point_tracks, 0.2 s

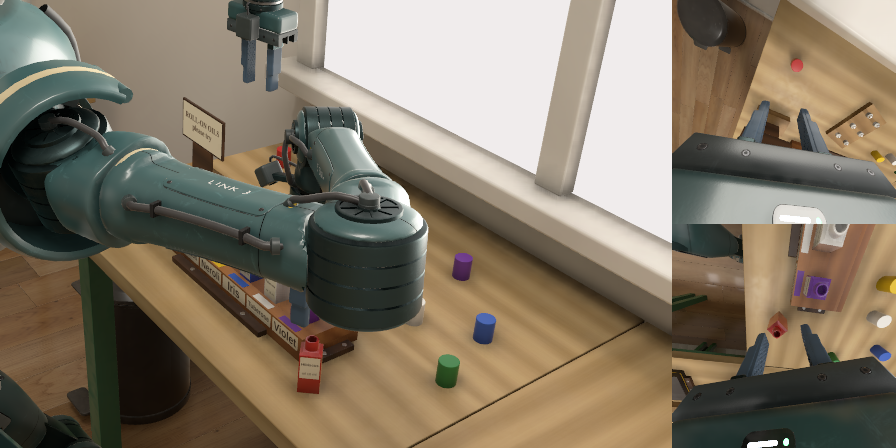R -26 91 1046, -8 87 49, 51 -39 77, 46. L -124 -237 1496, -7 87 49, 78 36 -52, 40. Base. Camera 699, 7 -87 -49
0: (319.9, 210.5, 0.988)
1: (296.9, 315.8, 1.021)
2: (327.7, 289.5, 1.072)
10: (261.9, 5.7, 1.437)
11: (273.2, 83.0, 1.481)
12: (246.1, 73.0, 1.512)
base: (0.000, 0.000, 0.000)

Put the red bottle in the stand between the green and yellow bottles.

0: (320.5, 224.7, 0.981)
1: (308.0, 333.2, 1.011)
2: (318.2, 300.5, 1.068)
10: (261.8, 5.8, 1.437)
11: (273.1, 83.1, 1.481)
12: (246.0, 73.0, 1.512)
